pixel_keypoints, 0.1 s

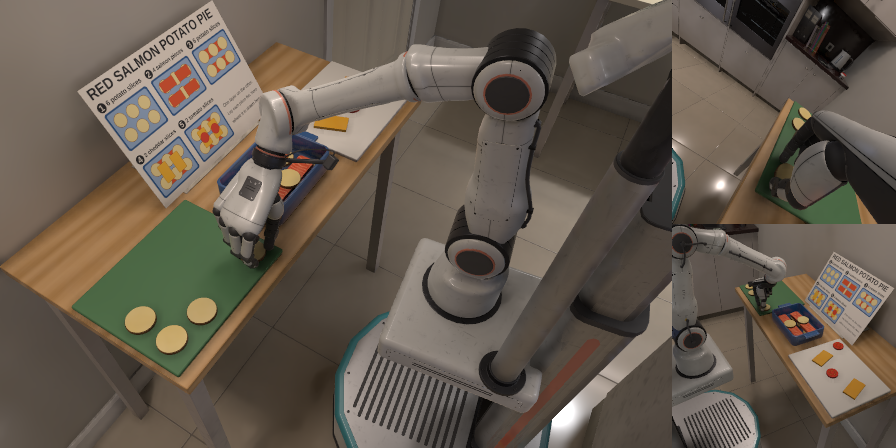R -154 57 1075, -3 64 77, -51 65 -56, 15, tips 21 41 177, 22 93 178, 9 61 105, -14 57 94, -30 56 84. Base. Camera 909, 3 -63 -77

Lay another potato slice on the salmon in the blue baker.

R403478506414528504405541507t500500500i500500500m500500500r500500500l500500500 B500500500
